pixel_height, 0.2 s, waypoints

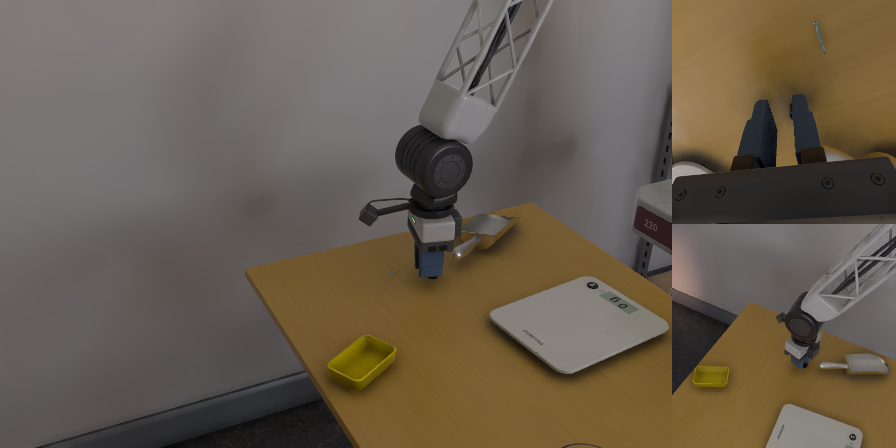R 144 673 1101, 0 100 0, -15 0 99, 18. Camera 704, -1 47 88, 100 1 0

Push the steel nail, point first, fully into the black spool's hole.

R410255044500500500500
